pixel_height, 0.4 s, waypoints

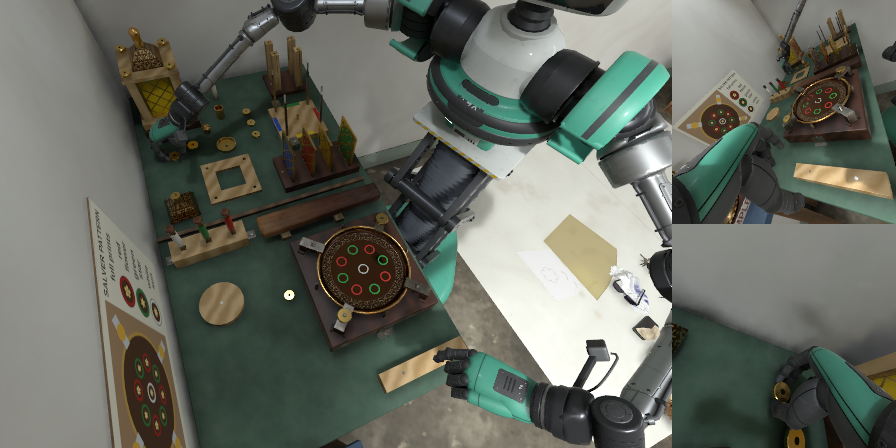R -409 791 665, 0 100 1, -100 0 -5, 22, tips 15 27 124, 24 63 125, 6 65 125, -10 40 60, -21 40 54. L 263 627 74, -16 98 9, 84 18 -51, 48, tips 15 -4 125, 15 -89 125, 6 -44 74, -9 -40 66, -21 -39 59. Base. Camera 805, 7 86 50, 100 -8 0

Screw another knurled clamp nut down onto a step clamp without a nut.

R172154018499500499485t501515496i498493498m500492497r500501497l500501497 L459372178500500500499t500500500i500500500m500500500r500500500l500500501 B500500499
